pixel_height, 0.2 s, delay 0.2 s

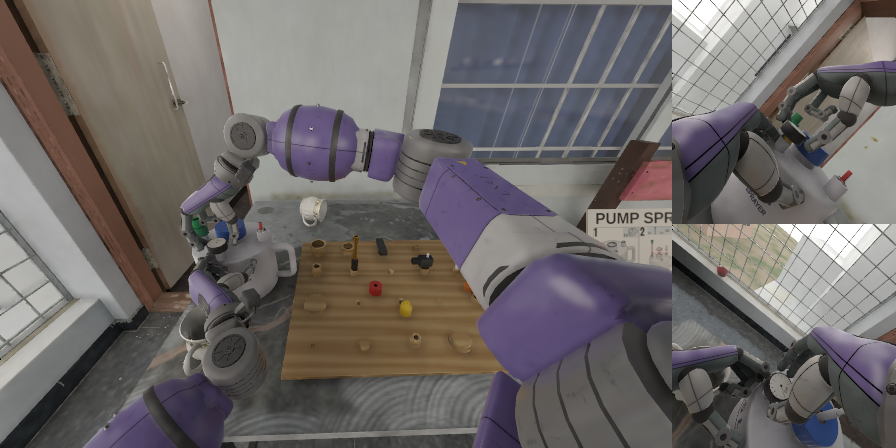R -241 265 379, 1 100 0, -99 1 -13, 45, tips 15 17 124, 24 77 125, 6 76 125, -10 40 65. L -216 309 375, 7 13 99, 97 20 -10, 42, tips 15 -8 125, 15 -85 125, 6 -44 74, -10 -40 66. Base. Head -48 31. Camera 442, 0 51 86, 100 0 0

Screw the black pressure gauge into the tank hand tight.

R215241176499406500500t500500500i500500500m500499500r500500500 L232260130499500499498t500500500i497504500m500500500r500500500 B500500500 E500500
